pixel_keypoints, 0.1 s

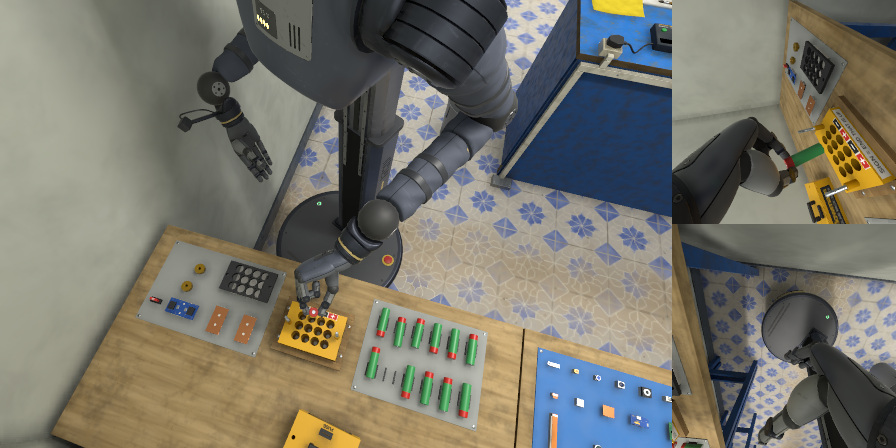R -193 -136 930, 62 79 2, -20 13 97, 96, tips 15 -12 123, 21 106 124, 4 106 125, -13 107 122, -28 104 102. L -44 167 703, -9 97 22, 99 11 -7, 5, tips 18 -32 124, 16 -59 125, 7 -45 62, -10 -43 56, -22 -41 51. Base. Camera 847, -1 -44 -90

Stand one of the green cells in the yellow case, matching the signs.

R396366500 L478536557478624531468622530t501485495i502514496m500500500r500500500l501501501 B500500500
